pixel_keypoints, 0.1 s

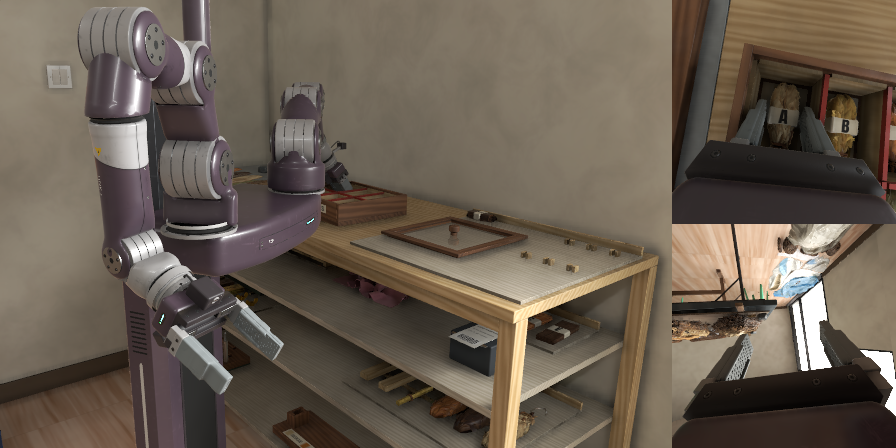R -111 173 745, 74 60 -30, 50 -19 85, 94. L 32 -103 1991, 46 71 53, 59 20 -78, 48. Base. Camera 1277, 1 -97 -25

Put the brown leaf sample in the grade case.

R347613500381732500437679500 L492397496
